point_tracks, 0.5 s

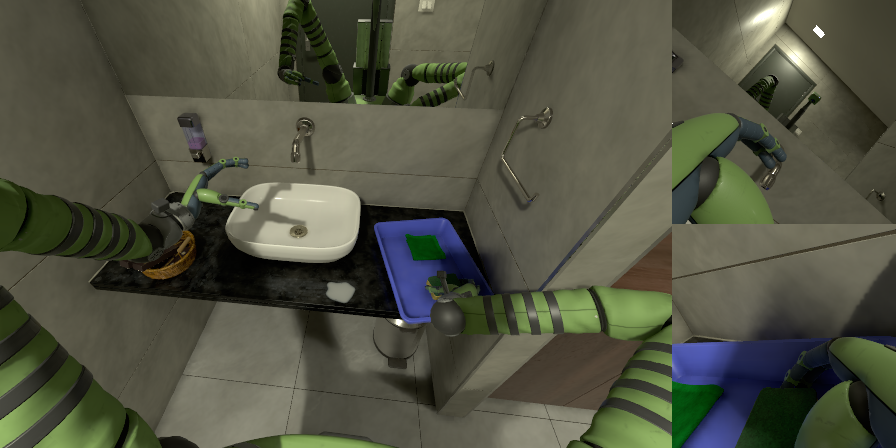R 329 189 863, -11 5 99, 99 -11 11, 84, tips 16 -6 146, 22 92 145, 6 94 144. L -212 -96 684, 92 -17 36, 34 82 -47, 118, tips 15 27 141, 23 -110 144, 6 -110 144. Camera 1546, 0 -74 -68
0: (465.2, 292.7, 0.744)
1: (426.9, 287.4, 0.857)
2: (459.0, 282.8, 0.869)
3: (0.016, -0.006, 0.146)
4: (0.022, 0.092, 0.145)
5: (0.006, 0.094, 0.144)
10: (192.6, 189.6, 0.640)
11: (252.9, 205.8, 0.651)
12: (242.0, 162.7, 0.716)
13: (0.015, 0.027, 0.141)
14: (0.023, -0.110, 0.144)
15: (0.006, -0.110, 0.144)

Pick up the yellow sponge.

0: (466.6, 281.2, 0.710)
1: (430.1, 276.7, 0.825)
2: (455.9, 273.2, 0.834)
3: (0.015, 0.008, 0.148)
4: (0.022, 0.080, 0.144)
5: (0.006, 0.085, 0.143)
10: (192.6, 189.7, 0.640)
11: (252.9, 205.9, 0.651)
12: (242.0, 162.8, 0.716)
